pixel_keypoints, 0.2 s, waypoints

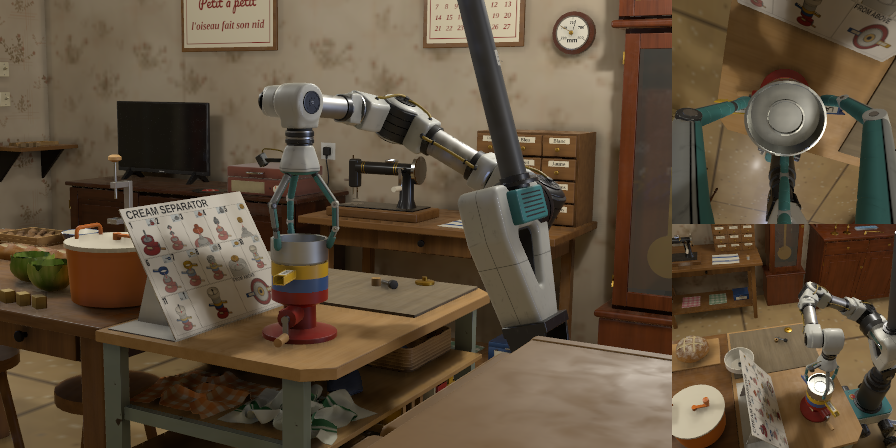R -76 37 1977, -1 99 15, 68 -11 73, 113, tips 0 -61 199, 57 33 200, -53 31 200. Base. Camera 526, 1 -99 -14

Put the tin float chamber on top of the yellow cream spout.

R463443501443533503483522498t501515500i478487500m520490499 B500500500
